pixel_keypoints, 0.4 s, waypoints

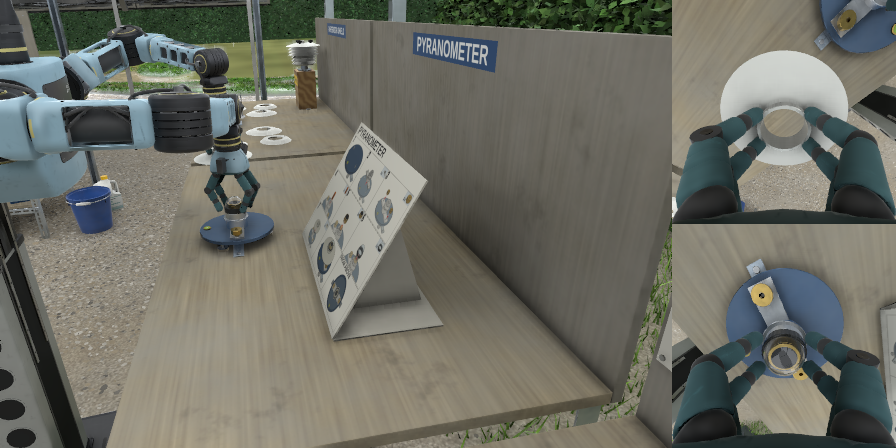R -240 -47 1139, 2 92 40, 98 7 -21, 43, tips 19 -29 131, 19 30 131, -19 29 131, -19 -29 130. L -308 -205 1304, 3 91 41, -55 36 -76, 40, tips 20 28 130, 19 -28 131, -19 -28 131, -19 28 131. Base. Camera 498, -3 -91 -41

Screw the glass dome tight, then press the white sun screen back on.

R393394500391465507405472494t500506500i500493500m500494500r500507500 L380319500380388504392383496t499475491i493538483m493538481r493462483
